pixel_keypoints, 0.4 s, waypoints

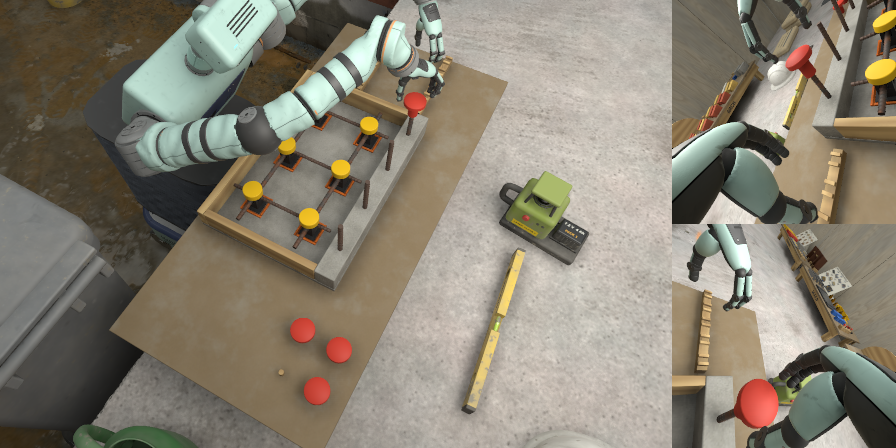R 179 -289 1067, -1 48 88, 96 -23 14, 61, tips 13 2 105, 18 75 105, 4 75 106. L 224 -433 1200, 0 47 88, -45 -79 42, 54, tips 13 -6 104, 17 -73 105, 4 -73 105. Base. Camera 1217, 0 -47 -88

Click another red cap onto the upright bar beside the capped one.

R571322425542380439584383427t500497500i500505500m500505500 L596179500579226501597257499t500500500i500500500m500500500 B500500500
